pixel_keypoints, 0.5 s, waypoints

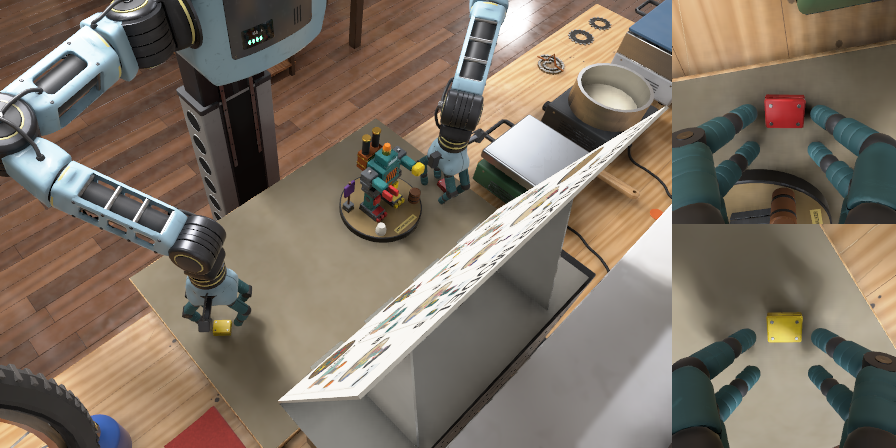R -207 158 973, -2 58 82, -100 2 -4, 44, tips 19 -30 131, 19 30 131, -19 30 131, -19 -30 131. L 228 -83 1177, -2 58 82, 54 69 -48, 43, tips 19 29 131, 19 -30 131, -19 -30 131, -19 30 131. Base. Camera 1796, 2 -58 -81

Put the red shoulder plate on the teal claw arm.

R374580500405628500367629500t500500500i500500500m500501500r500500500 L613386501607450508598436495t500475493i500536487m500535487r500465487 B500500500
